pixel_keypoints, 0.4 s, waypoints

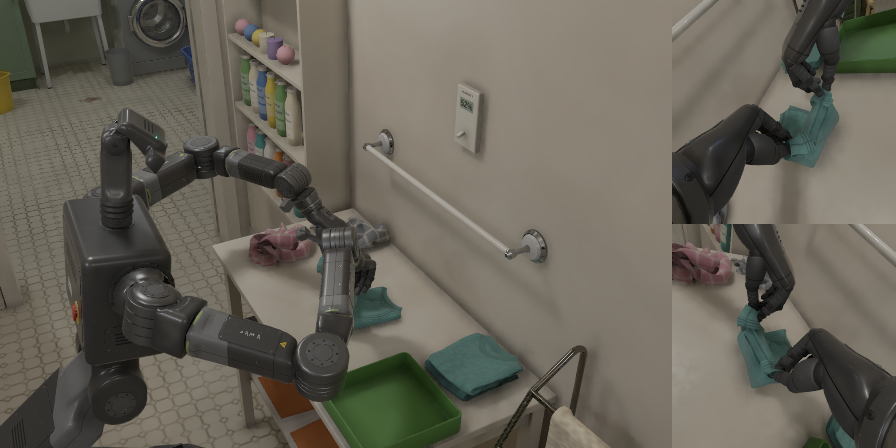R 26 150 1652, -10 83 56, 47 -45 76, 0, tips 15 38 125, 20 52 126, 4 54 124, -12 47 122, -28 49 110. L -12 92 1755, -2 92 39, -96 -12 25, 0, tips 15 -42 125, 23 -55 127, 4 -51 125, -13 -47 122, -28 -49 109. Base. Camera 1841, -2 -86 -50

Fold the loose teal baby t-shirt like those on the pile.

R528531508519595507523589507t504535483i499480491m500493497r500500500l500499500 L507487506501551506509553507t504467483i496521490m501509496r500500500l500500500 B500500500
